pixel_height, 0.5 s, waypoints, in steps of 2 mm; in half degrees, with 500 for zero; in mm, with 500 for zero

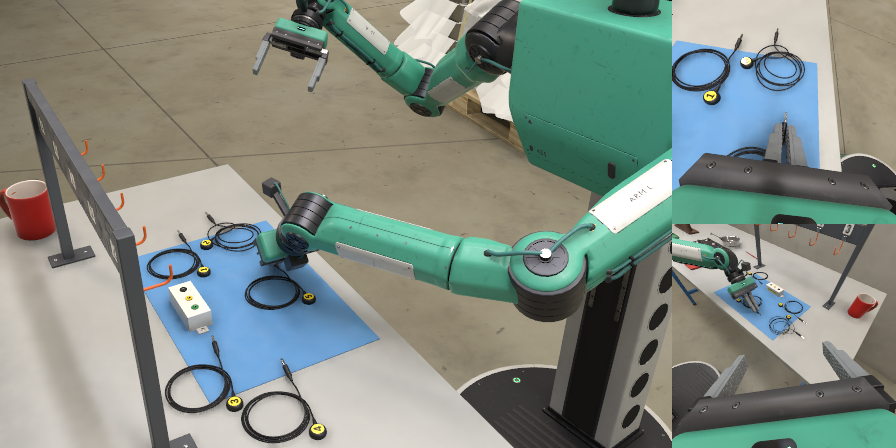R -109 521 1467, -32 58 -75, -95 -23 23, 110. L -113 741 1117, -33 73 60, 88 2 47, 7. Camera 1615, 0 51 86, 100 0 0

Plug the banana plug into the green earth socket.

R283075547500500500500 L267258460456537526493
